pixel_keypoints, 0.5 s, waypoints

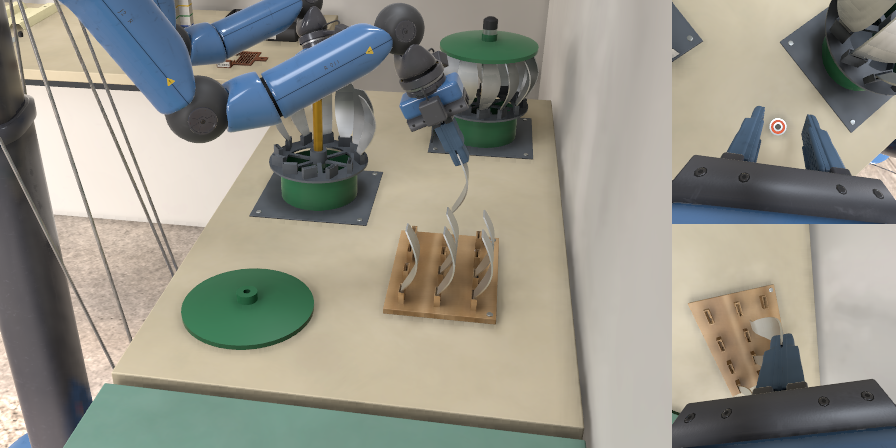R 196 -110 1317, 46 80 38, 87 -33 -36, 1. L -4 -249 1738, 27 96 5, -85 26 -45, 46. Base. Camera 750, -1 -87 -50

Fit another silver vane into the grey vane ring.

R503224579533317576541311578 L482238500484326500510317500
